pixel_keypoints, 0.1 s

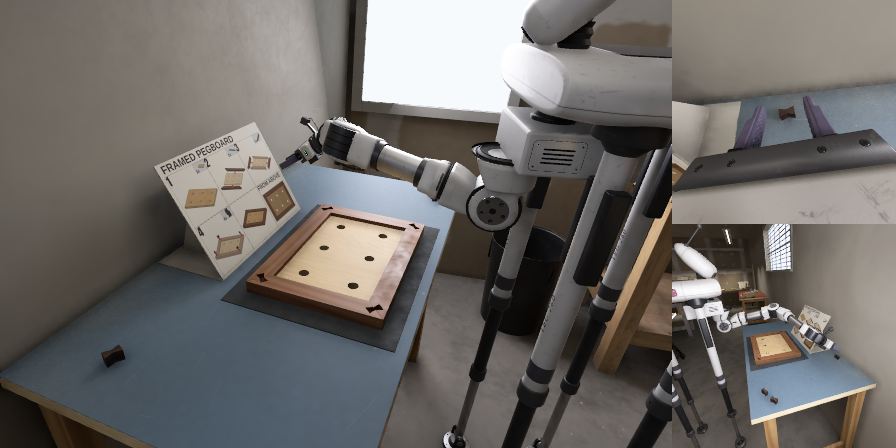R -168 -210 1441, -81 39 44, 25 -46 85, 52. Base. Camera 1407, 3 -88 -48

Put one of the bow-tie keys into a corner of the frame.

R475390507444420507451409506 B500500500
